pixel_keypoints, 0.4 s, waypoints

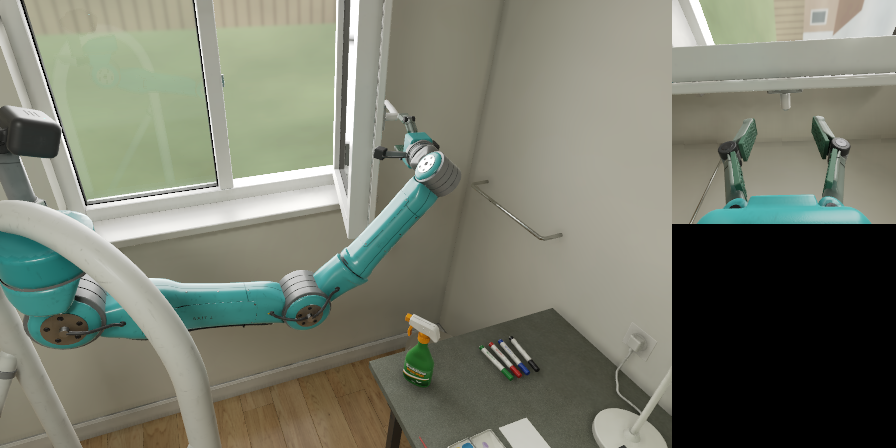R 164 -227 1138, -20 -53 82, 3 -84 -54, 70. Camera 1841, 2 -84 -54

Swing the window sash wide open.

R581393498562388498566337498
